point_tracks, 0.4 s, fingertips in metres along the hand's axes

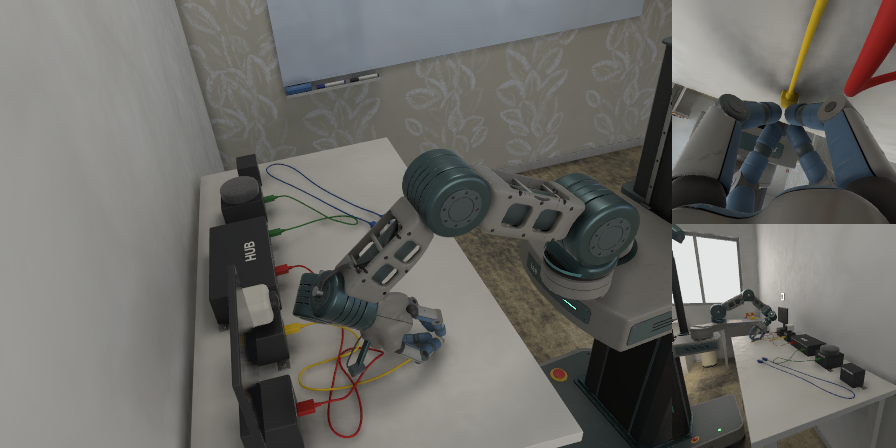R 176 204 968, 79 33 53, -9 -78 62, 14, tips 0 -17 157, 14 0 156, 0 16 157, -16 0 157. Base. Camera 778, -13 -81 -57
0: (382.2, 318.2, 0.905)
1: (431.8, 341.4, 0.958)
2: (428.2, 324.8, 0.979)
3 thumb: (0.000, -0.017, 0.157)
4 index: (0.014, 0.000, 0.156)
5 middle: (0.000, 0.016, 0.157)
6 ring: (-0.016, 0.000, 0.157)
base: (0.000, 0.000, 0.000)

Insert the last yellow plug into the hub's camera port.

0: (382.2, 318.6, 0.906)
1: (431.4, 340.2, 0.961)
2: (428.4, 326.5, 0.978)
3 thumb: (0.000, -0.012, 0.157)
4 index: (0.014, 0.000, 0.158)
5 middle: (0.000, 0.011, 0.157)
6 ring: (-0.011, 0.000, 0.157)
